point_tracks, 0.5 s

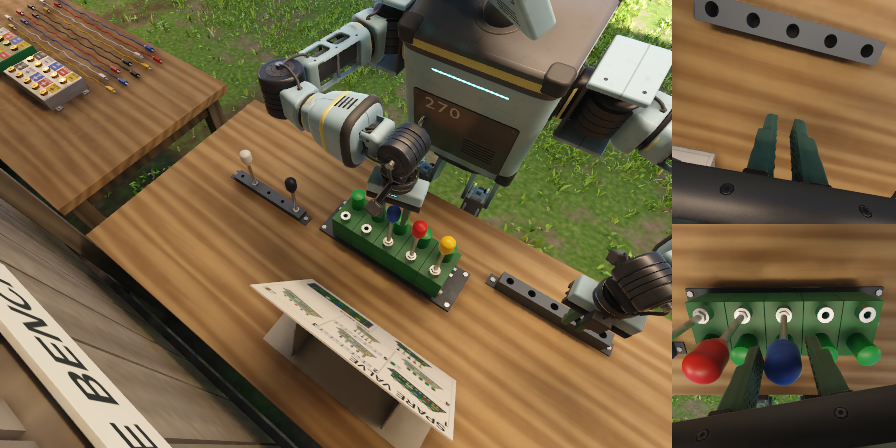R 124 -19 798, 4 51 86, -91 -33 25, 42. L 472 195 724, 2 52 85, 80 50 -33, 14. Base. Camera 904, -3 -52 -85
0: (397.3, 180.8, 0.695)
1: (405.1, 219.1, 0.790)
2: (378.4, 209.9, 0.805)
10: (610.8, 300.6, 0.621)
11: (581.9, 326.1, 0.718)
12: (564.4, 316.0, 0.730)
base: (0.000, 0.000, 0.000)

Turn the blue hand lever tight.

0: (397.2, 181.1, 0.695)
1: (396.2, 215.0, 0.797)
2: (387.0, 214.4, 0.799)
10: (610.6, 300.7, 0.622)
11: (581.8, 326.2, 0.719)
12: (564.3, 316.1, 0.730)
